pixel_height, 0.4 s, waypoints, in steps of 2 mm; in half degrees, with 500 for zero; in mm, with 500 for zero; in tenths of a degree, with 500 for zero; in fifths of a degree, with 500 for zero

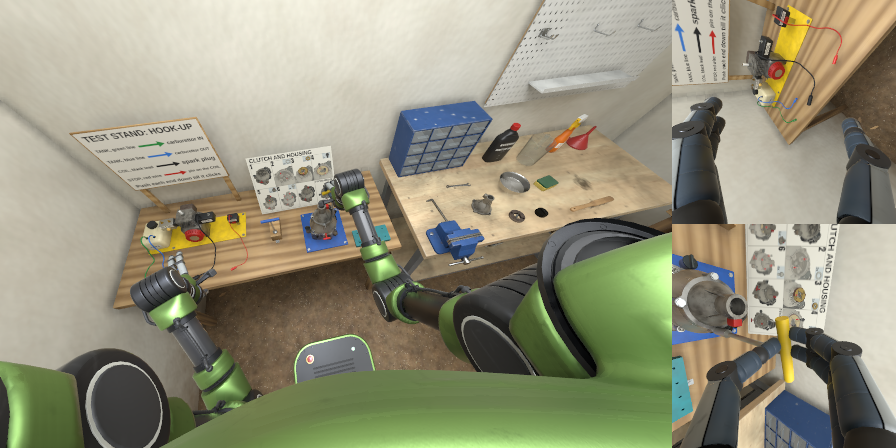R -24 691 580, -37 59 72, -27 -81 52, 7, tips 0 -11 144, 12 13 146, -12 13 146. L -458 686 236, -46 65 61, 39 76 -51, 126, tips 0 75 145, 12 -74 147, -12 -74 147. Base. Head -12 58. Camera 1834, 0 85 53, 100 0 0

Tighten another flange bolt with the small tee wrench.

R327189571500597500493t500525486i500480491m500478490 L190274574500500500500 B500500500
